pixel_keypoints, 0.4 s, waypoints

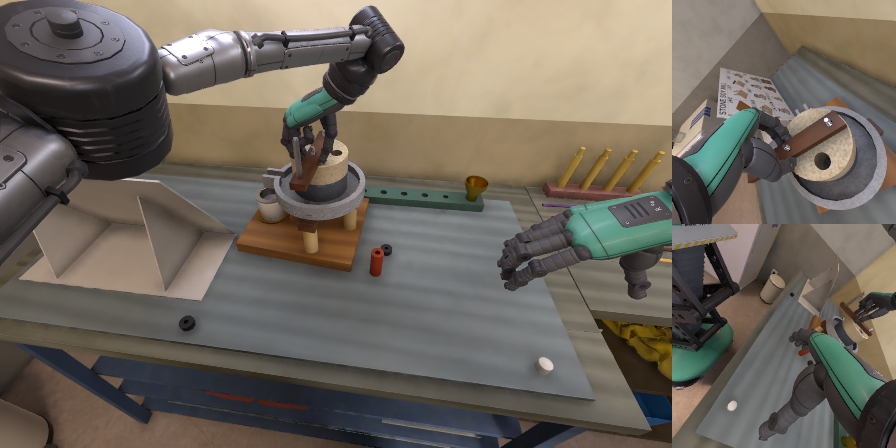R 294 82 380, 1 73 68, -99 -8 10, 96, tips 15 -27 114, 21 120 115, 4 120 116, -13 121 113, -28 117 92. L -44 -129 566, 0 73 69, 97 16 -17, 23, tips 15 -27 124, 24 -65 126, 6 -65 125, -10 -43 56, -22 -42 51. Base. Head 8 38. Camera 539, -1 -73 -68

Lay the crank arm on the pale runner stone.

R793489500t500499499i500500500m500500500r500500500l500501500 L471292494488395494464390496t500502500i500498500m500497500r500500500l501501501 B500500500 E499500
